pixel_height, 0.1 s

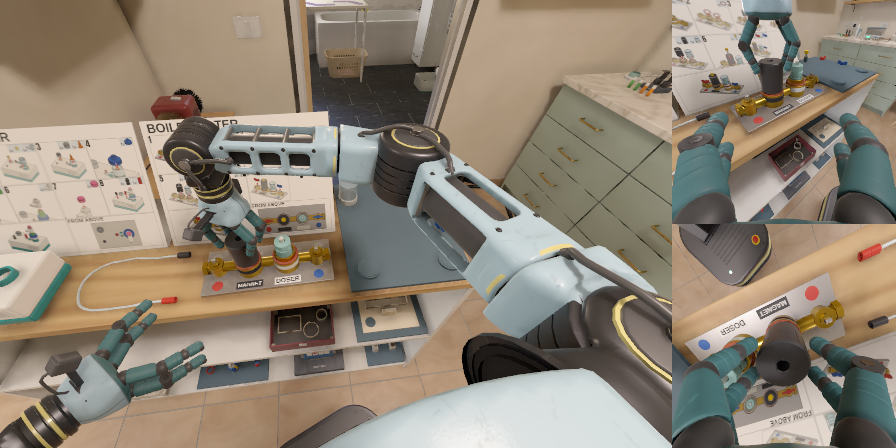R -203 431 331, 0 100 0, -96 0 28, 53, tips 19 -35 130, 19 34 131, -19 34 131, -19 -35 131. L -278 449 148, 50 31 81, 85 0 -52, 112, tips 19 66 131, 19 -66 131, -19 -66 131, -19 66 131. Base. Head -27 49. Camera 548, 0 75 66, 100 0 0

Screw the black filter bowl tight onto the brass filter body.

R238239117500500501490t500505500i500495500m500495500r500505500 L169333099500500500500 B500500500
